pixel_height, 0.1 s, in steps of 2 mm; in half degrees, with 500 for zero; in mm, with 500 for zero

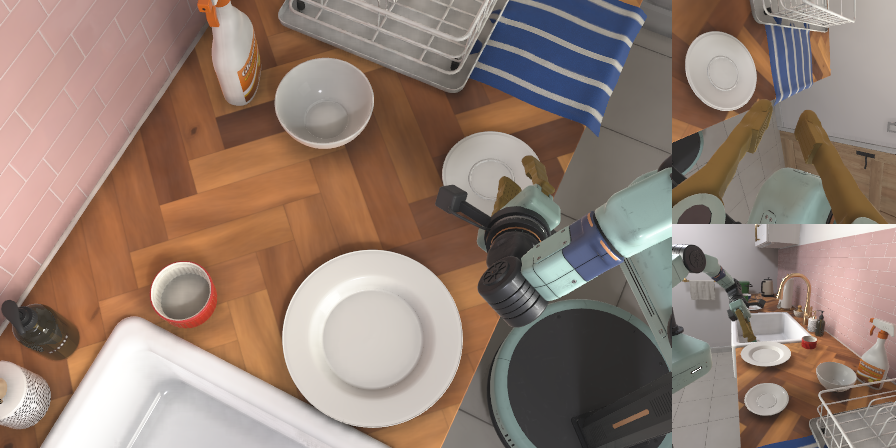R 185 864 397, 20 57 80, 61 -71 35, 24. Camera 1992, -4 93 37, 100 5 0

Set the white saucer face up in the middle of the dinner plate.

R516176563504468465500
